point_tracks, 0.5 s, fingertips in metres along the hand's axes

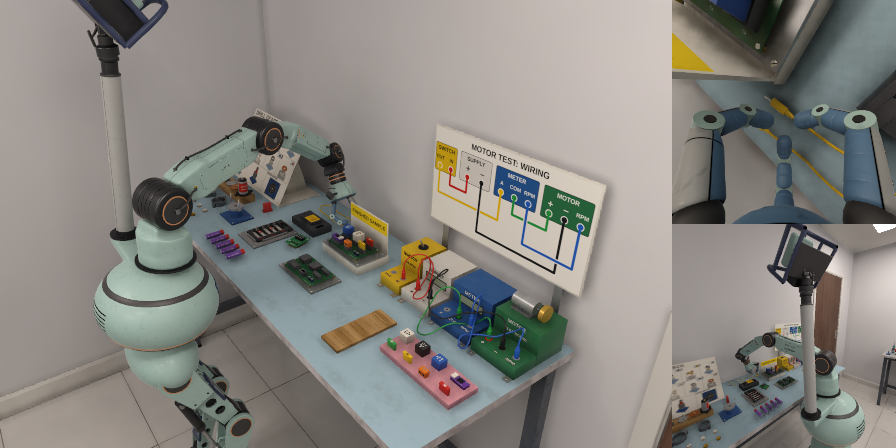R 57 -4 2009, 32 95 4, -48 13 87, 26, tips 0 -21 132, 18 11 132, -18 11 132. Base. Camera 998, -2 -88 -48
0: (340.5, 189.5, 2.004)
1: (354.5, 221.1, 1.989)
2: (348.0, 222.7, 2.028)
3 thumb: (0.000, -0.021, 0.132)
4 index: (0.018, 0.011, 0.132)
5 middle: (-0.018, 0.011, 0.132)
base: (0.000, 0.000, 0.000)

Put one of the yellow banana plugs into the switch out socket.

0: (340.8, 191.0, 2.005)
1: (355.4, 222.3, 1.989)
2: (348.7, 224.1, 2.028)
